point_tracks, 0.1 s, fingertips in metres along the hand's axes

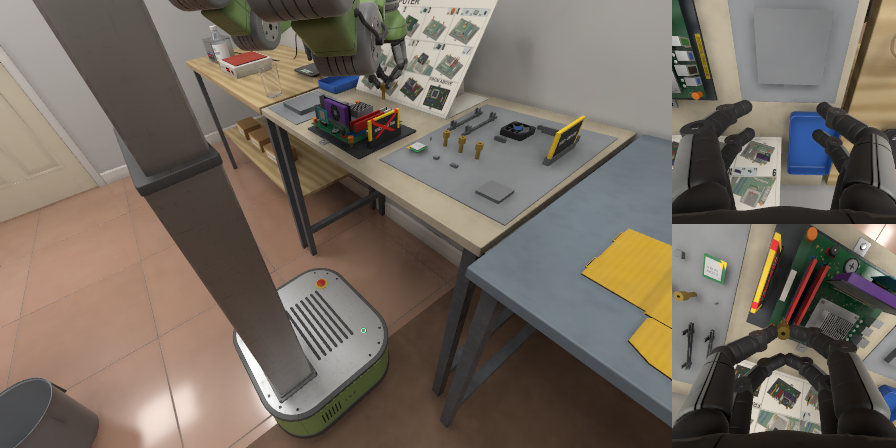R 128 -366 771, 12 73 67, -86 -26 44, 10, tips 19 -13 146, 18 13 146, -18 6 145, -18 -4 145. L -49 -553 999, 13 74 66, -56 -50 66, 72, tips 18 44 147, 18 -44 147, -18 -44 147, -18 44 147. Base. Camera 1193, -13 -74 -66
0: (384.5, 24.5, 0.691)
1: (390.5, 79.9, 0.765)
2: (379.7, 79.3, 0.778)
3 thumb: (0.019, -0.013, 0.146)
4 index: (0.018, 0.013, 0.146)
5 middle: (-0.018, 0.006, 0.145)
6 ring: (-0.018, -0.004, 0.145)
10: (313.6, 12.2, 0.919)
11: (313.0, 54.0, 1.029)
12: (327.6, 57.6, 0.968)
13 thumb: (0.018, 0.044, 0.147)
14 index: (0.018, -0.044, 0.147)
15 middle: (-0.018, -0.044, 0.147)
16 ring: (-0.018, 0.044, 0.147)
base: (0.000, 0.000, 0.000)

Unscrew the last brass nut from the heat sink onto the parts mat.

0: (406.2, 25.0, 0.664)
1: (408.7, 82.2, 0.739)
2: (401.0, 81.9, 0.748)
3 thumb: (0.018, -0.001, 0.141)
4 index: (0.017, -0.004, 0.139)
5 middle: (-0.018, -0.009, 0.138)
6 ring: (-0.018, 0.010, 0.137)
10: (313.6, 12.2, 0.919)
11: (312.9, 54.0, 1.029)
12: (327.5, 57.6, 0.969)
14 index: (0.018, -0.043, 0.147)
15 middle: (-0.018, -0.043, 0.147)
16 ring: (-0.018, 0.044, 0.146)
